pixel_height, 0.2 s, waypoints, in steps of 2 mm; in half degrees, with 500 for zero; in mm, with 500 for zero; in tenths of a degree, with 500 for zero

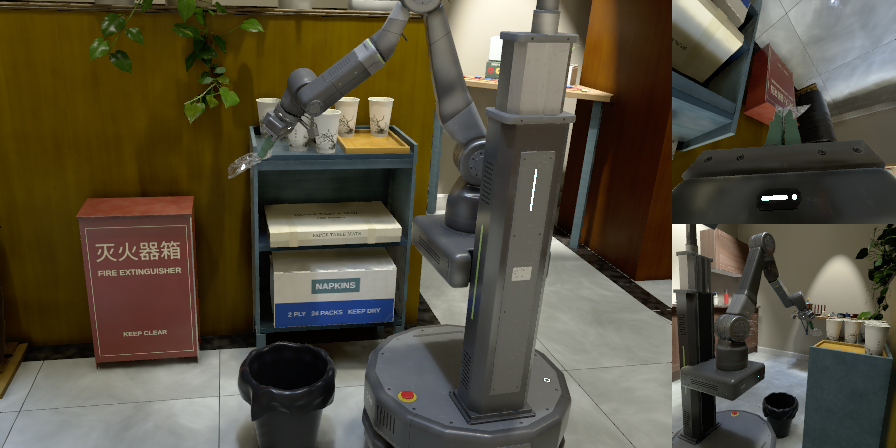R -186 417 1678, -51 83 22, -36 3 -93, 2. Base. Camera 1229, 1 35 94, 100 -3 0

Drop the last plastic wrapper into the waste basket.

R263164391498481497498 B500500500
